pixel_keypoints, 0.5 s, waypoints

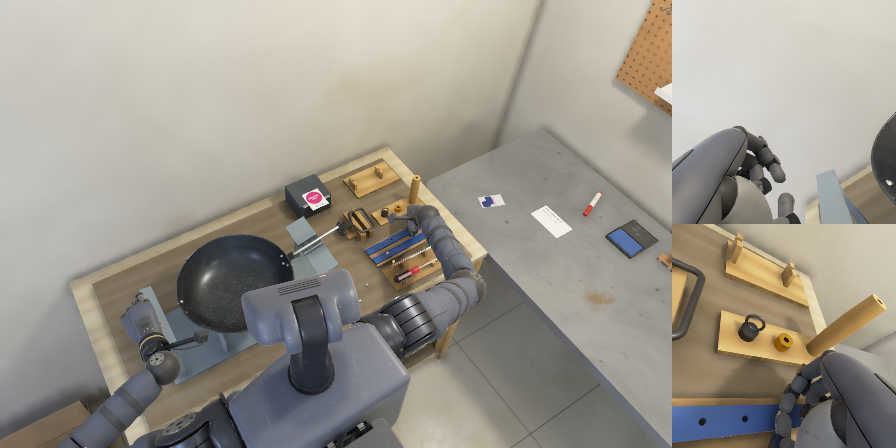R 246 19 1839, -2 62 79, -2 -79 62, 0, tips 18 36 106, 20 53 107, 6 45 66, -10 42 58, -22 41 53. L -470 218 1377, -35 5 94, 39 92 10, 4, tips 18 -33 106, 18 -61 107, 7 -43 74, -10 -40 66, -21 -39 60. Base. Camera 1478, 2 -62 -78

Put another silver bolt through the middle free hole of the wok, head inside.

R578470497t500502500i500497498m500500500r500500500l500500500 L313638500314638500308621500t500500500i500500500m500500499r500500499l500500500
